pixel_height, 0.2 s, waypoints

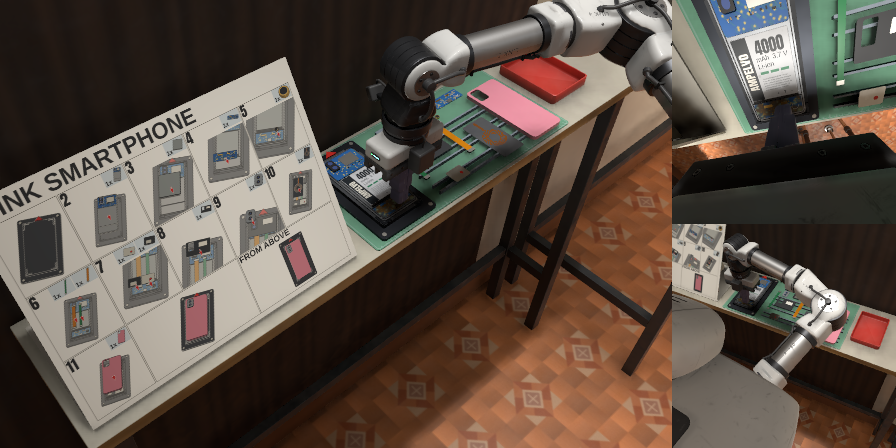R 100 748 754, 0 100 0, 76 0 65, 0. Base. Camera 783, 0 74 68, 100 -1 0

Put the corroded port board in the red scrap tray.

R399191036500500500500
